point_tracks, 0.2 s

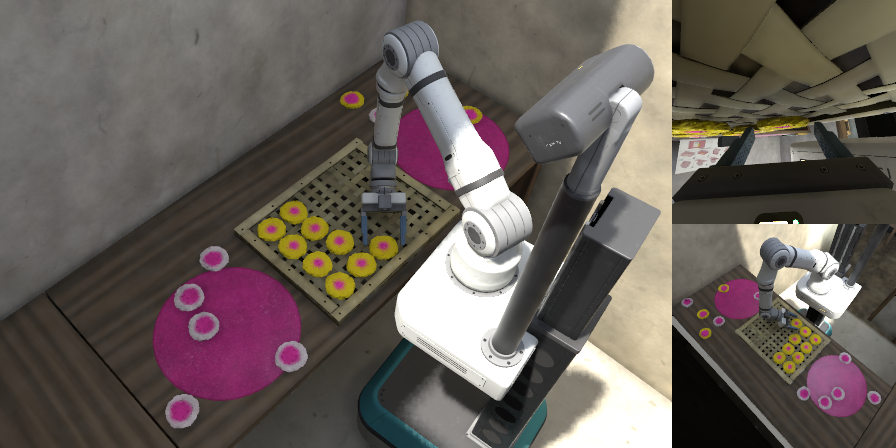R 122 42 1611, 1 100 -8, 100 -1 2, 85. Base. Camera 1360, 1 -60 -80
0: (382.2, 192.9, 1.621)
1: (362.5, 239.8, 1.610)
2: (403.4, 239.4, 1.613)
base: (0.000, 0.000, 0.000)

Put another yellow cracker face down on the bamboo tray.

0: (382.2, 192.9, 1.620)
1: (361.3, 239.8, 1.610)
2: (404.6, 239.4, 1.612)
